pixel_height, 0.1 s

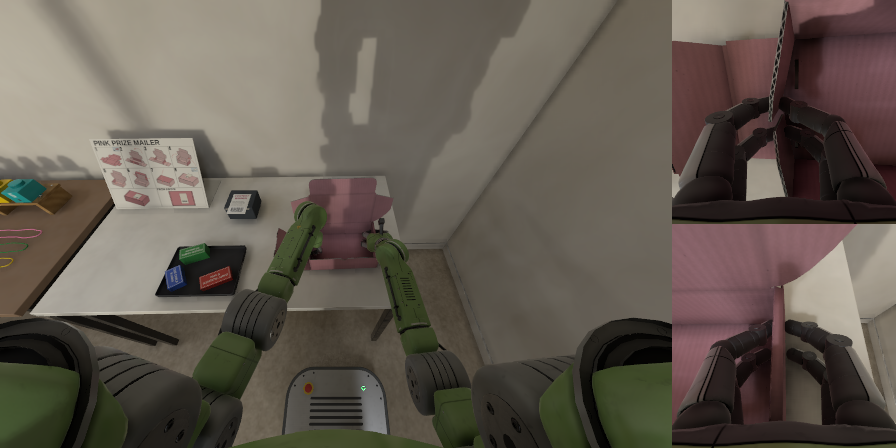R 150 738 515, -5 67 74, 100 1 6, 5, tips 18 -14 146, 18 8 145, -18 10 144, -18 -23 145. L -107 746 460, -13 98 17, 99 13 -1, 0, tips 18 0 143, 18 -14 143, -18 -7 141, -18 7 141. Base. Head 0 52. Camera 774, 0 79 62, 100 0 0

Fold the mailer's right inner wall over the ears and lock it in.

R373233045505502495495t500506498i500494498m500500500r500500500 L307250017499500500500t499495497i500512496m500510496r500490496
